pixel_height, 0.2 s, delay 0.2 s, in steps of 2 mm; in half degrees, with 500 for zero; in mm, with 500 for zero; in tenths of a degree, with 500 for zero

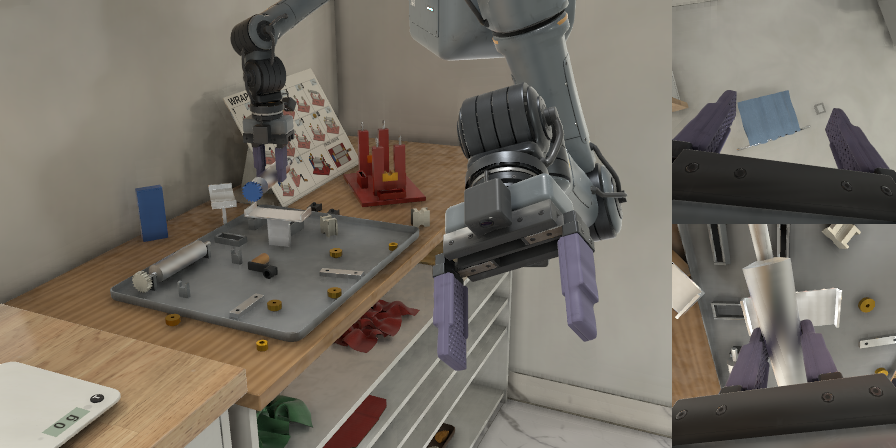R -155 488 1594, 0 100 0, 96 0 -28, 35. L 120 291 524, -11 54 -83, 81 -44 -39, 94. Base. Camera 1499, -1 35 94, 100 4 0

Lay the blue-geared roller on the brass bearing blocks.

R298156512500489499490 L513334604500500500500 B500500500
